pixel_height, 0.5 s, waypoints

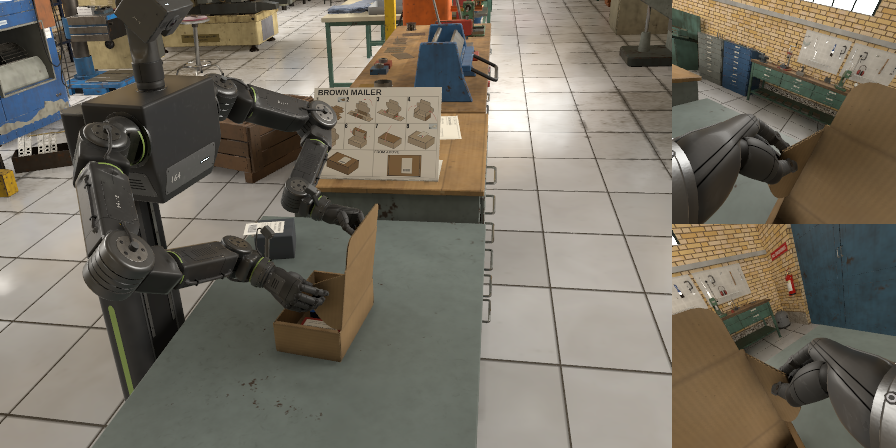R -76 721 1185, 79 53 31, 37 0 -93, 0, tips 14 34 104, 18 46 105, 3 43 104, -10 40 101, -23 41 92. L 16 722 1432, 39 54 -75, -89 1 -45, 0, tips 14 -33 104, 19 -44 105, 2 -41 104, -11 -38 101, -23 -40 92. Base. Camera 900, -3 43 90, 100 6 0

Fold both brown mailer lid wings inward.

R323298175500476500505t499495500i499505500m499506500r500505500l500506500 L367237174499523500505t500505500i500494500m499493500r499492501l500494500 B500500500
